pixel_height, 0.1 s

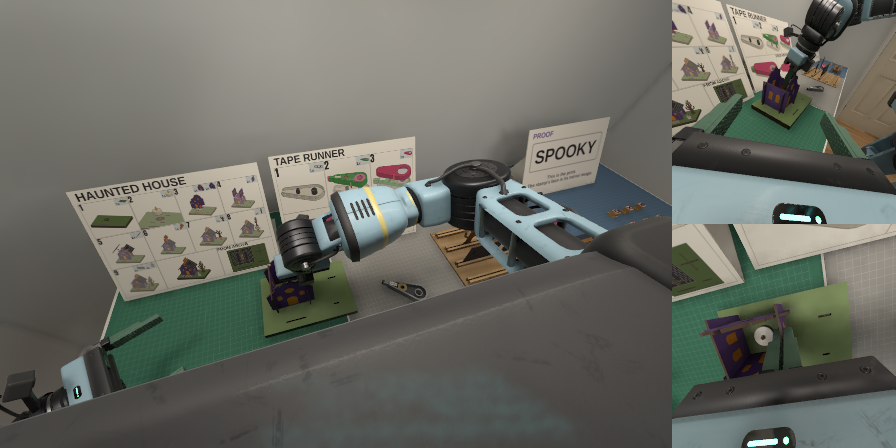R -79 541 295, -8 96 25, 96 0 27, 2. L -302 463 110, 72 14 68, 69 1 -73, 109. Base. Camera 624, 0 76 65, 100 0 0

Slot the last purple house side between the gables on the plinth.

R304273081500500500498 L164345161
